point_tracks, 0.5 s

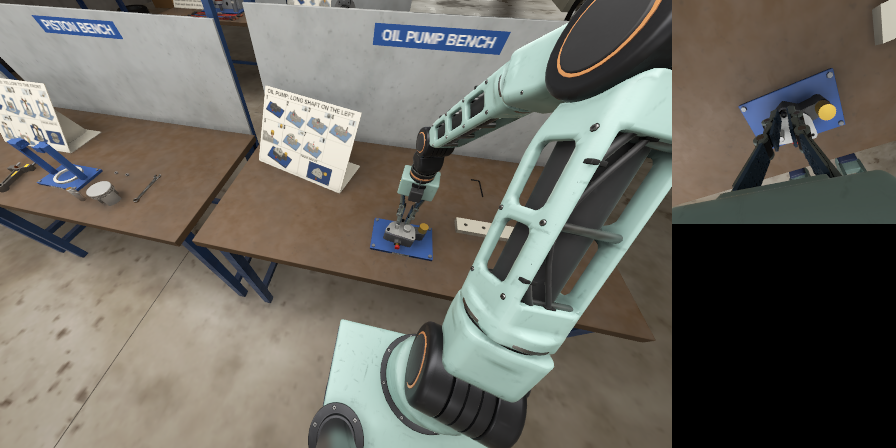R 225 -23 736, 0 58 81, 94 27 -20, 14. Base. Camera 671, 0 -58 -82
0: (414.1, 190.5, 0.638)
1: (398.5, 214.7, 0.739)
2: (408.8, 217.4, 0.732)
base: (0.000, 0.000, 0.000)

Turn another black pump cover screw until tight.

0: (414.0, 190.5, 0.639)
1: (400.6, 215.3, 0.738)
2: (406.7, 216.9, 0.734)
